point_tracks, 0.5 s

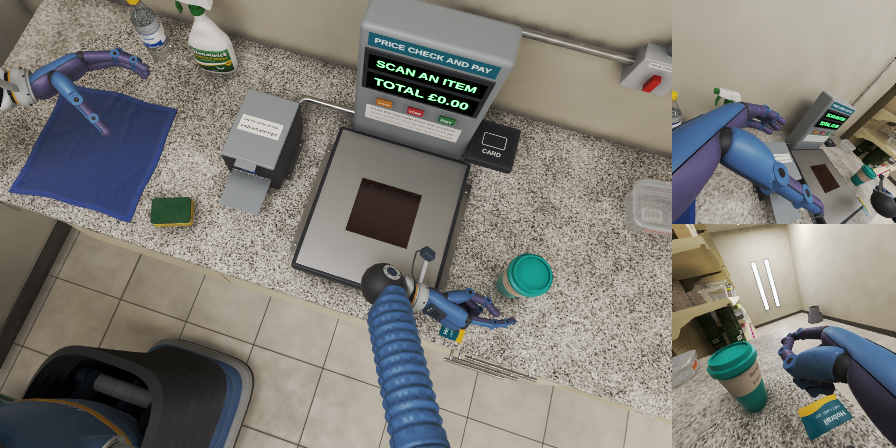R 313 147 1011, 80 -20 57, 48 79 -38, 0, tips 35 90 107, 30 118 142, 6 31 67, -9 29 61. L -383 -225 863, 89 43 18, -37 88 -29, 116, tips 15 27 139, 23 -111 142, 6 -111 142, -11 -111 137. Camera 1124, 0 -29 -96
0: (445.3, 309.9, 0.942)
1: (480.2, 288.5, 1.014)
2: (485.9, 296.5, 1.007)
3: (0.035, 0.090, 0.107)
4: (0.030, 0.118, 0.142)
5: (0.006, 0.031, 0.067)
6: (-0.009, 0.029, 0.061)
10: (56.4, 65.7, 0.841)
11: (103.2, 129.3, 0.843)
12: (140.6, 68.1, 0.882)
13: (0.015, 0.027, 0.139)
14: (0.023, -0.111, 0.142)
15: (0.006, -0.111, 0.142)
16: (-0.011, -0.111, 0.137)

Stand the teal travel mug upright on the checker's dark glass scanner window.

0: (445.2, 309.9, 0.942)
1: (471.4, 276.0, 1.027)
2: (494.9, 309.5, 0.995)
3: (0.021, -0.003, 0.144)
4: (0.024, 0.112, 0.142)
5: (0.005, 0.078, 0.137)
6: (-0.011, 0.059, 0.126)
10: (56.5, 65.9, 0.841)
11: (103.4, 129.4, 0.843)
12: (140.8, 68.2, 0.882)
